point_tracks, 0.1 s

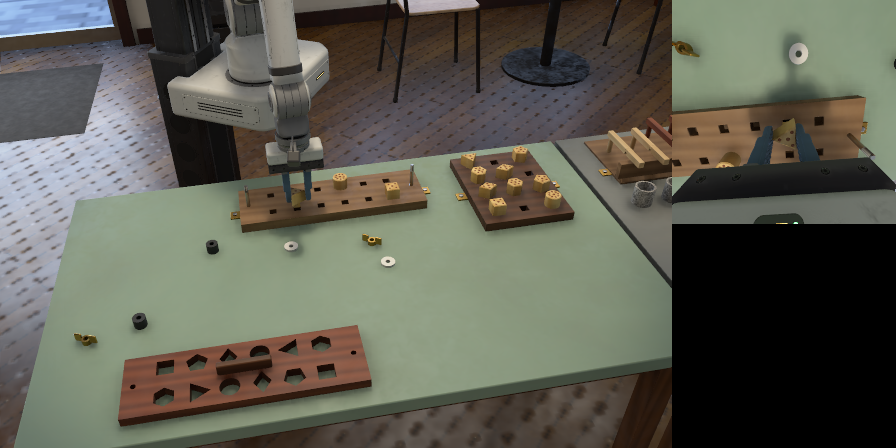R -79 -62 1385, 4 79 62, -99 13 -10, 30. Base. Camera 1642, -4 -79 -62
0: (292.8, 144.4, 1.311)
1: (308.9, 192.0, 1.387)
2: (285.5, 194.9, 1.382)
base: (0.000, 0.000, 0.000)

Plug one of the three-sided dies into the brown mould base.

0: (293.1, 147.9, 1.316)
1: (307.1, 195.3, 1.392)
2: (288.0, 197.9, 1.387)
